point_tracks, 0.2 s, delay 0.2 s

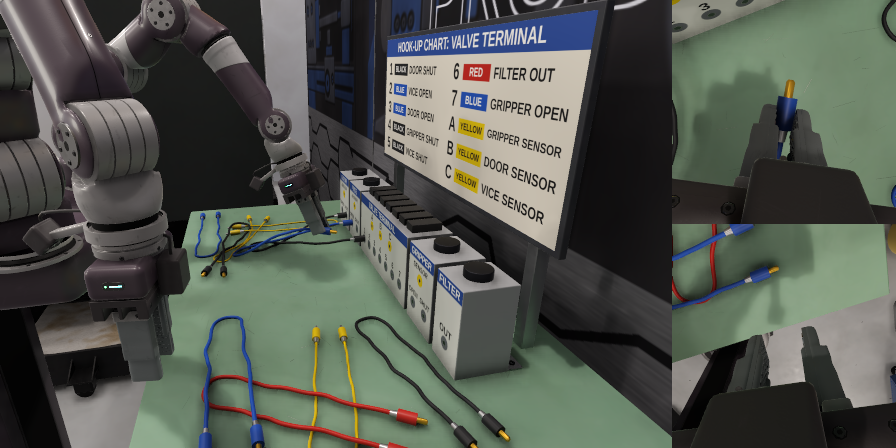R -190 137 449, 1 94 35, 7 35 -93, 30. L -35 5 909, 39 90 21, -32 34 -88, 14. Base. Camera 448, -1 -94 -35
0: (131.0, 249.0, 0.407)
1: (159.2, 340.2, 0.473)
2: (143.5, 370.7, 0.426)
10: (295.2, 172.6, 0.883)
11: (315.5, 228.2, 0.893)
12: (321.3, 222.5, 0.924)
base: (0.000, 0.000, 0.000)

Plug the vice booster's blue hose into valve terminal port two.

0: (131.1, 248.8, 0.407)
1: (159.2, 340.0, 0.473)
2: (143.5, 370.5, 0.426)
10: (318.2, 186.2, 0.945)
11: (340.5, 233.3, 0.982)
12: (339.2, 230.1, 1.000)
